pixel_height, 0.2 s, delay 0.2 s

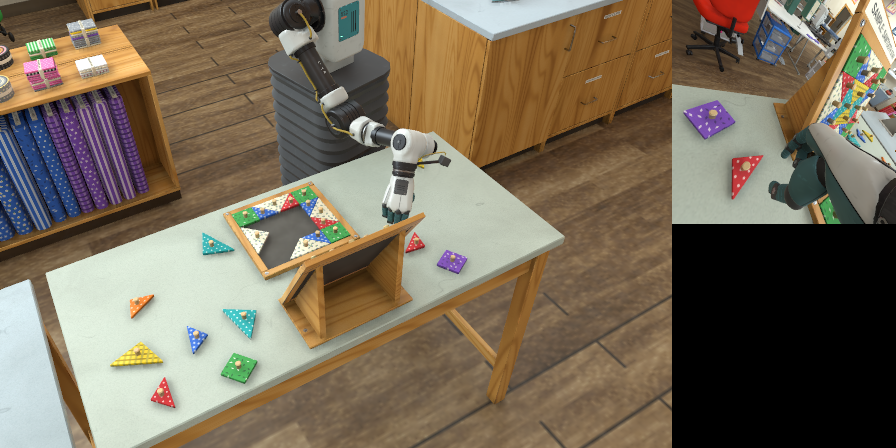R 155 1107 1194, -1 100 1, -24 0 -97, 23, tips 15 21 125, 15 73 126, 6 43 74, -10 40 66, -22 39 59. Base. Camera 1182, -2 68 74, 100 2 0

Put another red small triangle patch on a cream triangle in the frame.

R416229060500488499501t500500500i500500500m500500500r500500500l500500500 B500500500
